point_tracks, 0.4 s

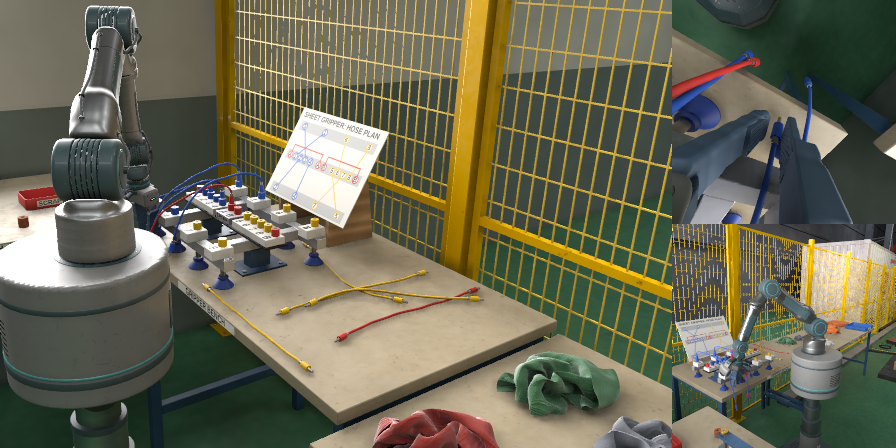R -554 21 1958, -1 87 49, -77 -32 55, 19. Base. Camera 1599, 4 -94 -34
0: (138.7, 193.2, 1.899)
1: (148.4, 232.3, 1.947)
2: (140.0, 227.9, 1.969)
base: (0.000, 0.000, 0.000)

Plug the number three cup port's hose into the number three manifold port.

0: (143.4, 195.8, 1.910)
1: (149.7, 234.3, 1.959)
2: (145.6, 232.0, 1.971)
